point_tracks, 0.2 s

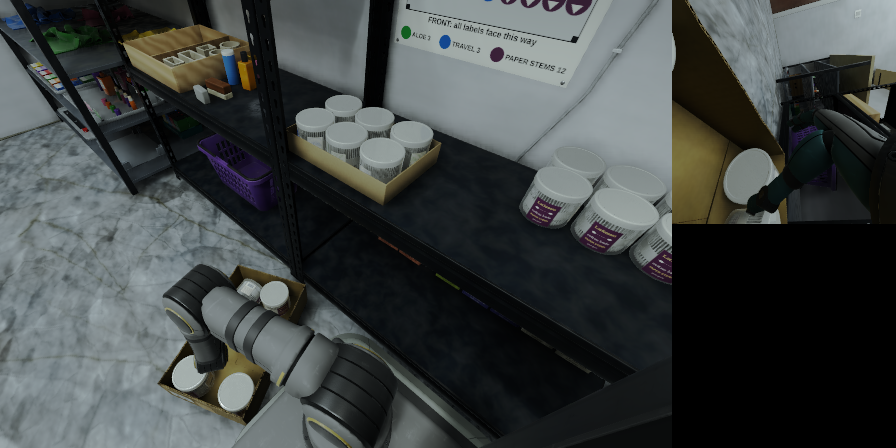R -344 268 926, 16 12 98, -71 -67 20, 81, tips 13 -18 99, 18 96 100, 3 97 102. Base. Head -48 47. Camera 988, 0 -69 -73
0: (195.6, 320.6, 0.808)
1: (230.6, 325.5, 0.916)
2: (208.9, 300.9, 0.936)
3: (0.013, -0.018, 0.099)
4: (0.018, 0.096, 0.100)
5: (0.003, 0.097, 0.102)
base: (0.000, 0.000, 0.000)
head: (-0.830, 0.815)

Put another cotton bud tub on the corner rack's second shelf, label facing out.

0: (211.7, 329.3, 0.805)
1: (243.5, 324.4, 0.923)
2: (215.2, 306.3, 0.926)
head: (-0.831, 0.815)
